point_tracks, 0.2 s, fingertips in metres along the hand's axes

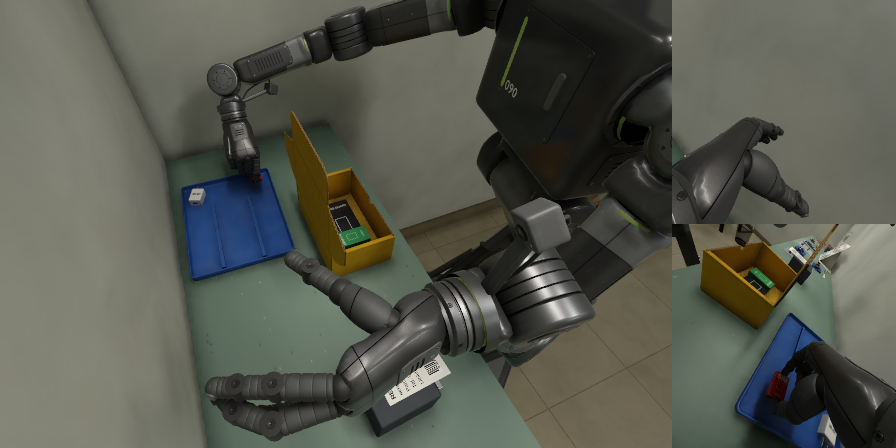R -207 -129 911, -2 63 78, 34 74 -59, 23, tips 15 21 124, 15 72 125, 6 44 63, -10 41 57, -22 41 51. L -56 76 285, -93 -25 28, 37 -72 59, 96, tips 15 12 123, 21 -106 124, 4 -106 125, -13 -107 122, -28 -104 102. Base. Camera 676, 0 -63 -77
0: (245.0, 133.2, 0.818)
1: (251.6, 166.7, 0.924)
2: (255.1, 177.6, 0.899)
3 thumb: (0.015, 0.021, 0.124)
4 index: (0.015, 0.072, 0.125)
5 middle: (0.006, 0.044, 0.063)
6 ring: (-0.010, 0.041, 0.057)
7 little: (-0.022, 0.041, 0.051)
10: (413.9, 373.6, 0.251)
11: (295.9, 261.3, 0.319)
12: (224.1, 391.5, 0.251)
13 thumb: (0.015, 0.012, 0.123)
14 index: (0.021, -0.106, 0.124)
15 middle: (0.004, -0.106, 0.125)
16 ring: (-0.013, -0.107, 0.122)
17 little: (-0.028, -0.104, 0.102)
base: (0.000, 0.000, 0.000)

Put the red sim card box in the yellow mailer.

0: (244.8, 119.8, 0.761)
1: (248.4, 158.2, 0.862)
2: (251.4, 165.9, 0.847)
3 thumb: (0.016, 0.033, 0.122)
4 index: (0.016, 0.060, 0.123)
5 middle: (0.006, 0.045, 0.062)
6 ring: (-0.011, 0.042, 0.056)
7 little: (-0.021, 0.041, 0.051)
10: (414.1, 373.3, 0.251)
11: (296.2, 261.1, 0.319)
12: (224.6, 391.2, 0.251)
